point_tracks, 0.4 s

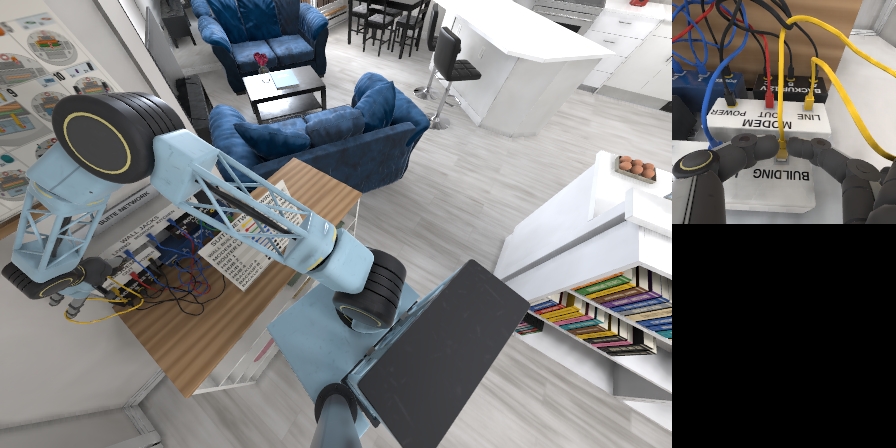R -770 178 755, -38 23 90, -59 68 -43, 7, tips 0 -17 159, 30 125 156, 0 12 161, -30 126 156. Base. Camera 1808, 0 -54 -84
0: (84.4, 274.9, 0.648)
1: (110.6, 272.6, 0.761)
2: (102.5, 278.8, 0.750)
3: (0.000, -0.017, 0.159)
4: (0.030, 0.125, 0.156)
5: (0.000, 0.012, 0.161)
6: (-0.030, 0.126, 0.156)
base: (0.000, 0.000, 0.000)

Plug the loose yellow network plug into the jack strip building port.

0: (87.2, 269.3, 0.656)
1: (108.2, 271.4, 0.763)
2: (102.0, 276.1, 0.753)
3: (0.000, 0.001, 0.147)
5: (0.000, -0.016, 0.141)
